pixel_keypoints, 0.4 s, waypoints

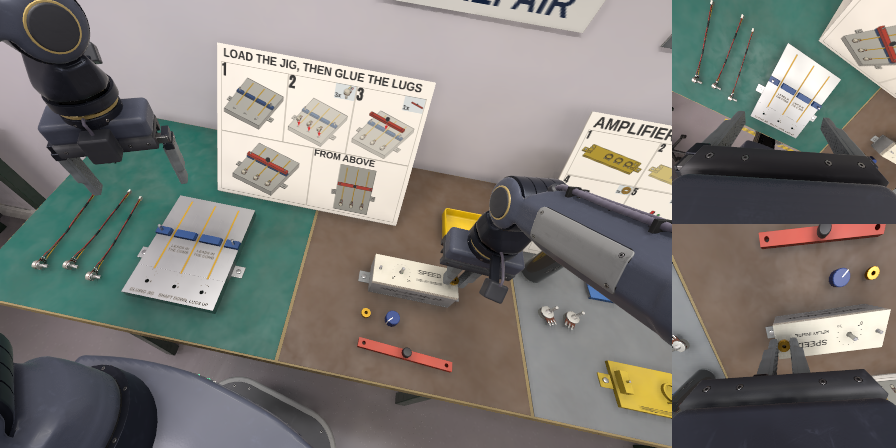R 219 101 564, -8 56 83, -97 -24 6, 16. L -297 -67 464, -8 55 83, 96 -17 21, 110. Base. Camera 575, 8 -56 -83

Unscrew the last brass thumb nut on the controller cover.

R648531500620576509613584491 L259331500 B500500500
